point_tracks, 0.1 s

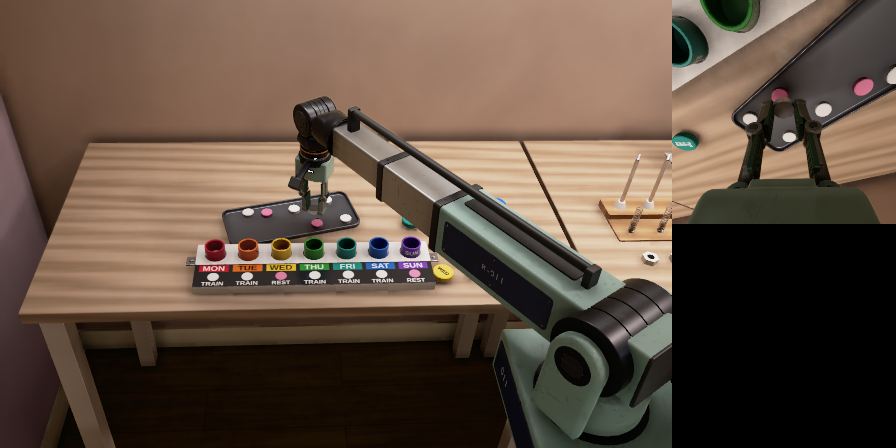R -49 -43 1498, -3 77 64, -93 -25 26, 25. Base. Camera 1842, 3 -77 -64
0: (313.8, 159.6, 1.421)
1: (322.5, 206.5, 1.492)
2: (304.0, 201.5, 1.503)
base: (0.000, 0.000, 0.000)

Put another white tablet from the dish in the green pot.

0: (313.8, 169.5, 1.358)
1: (321.4, 216.4, 1.433)
2: (304.9, 214.2, 1.437)
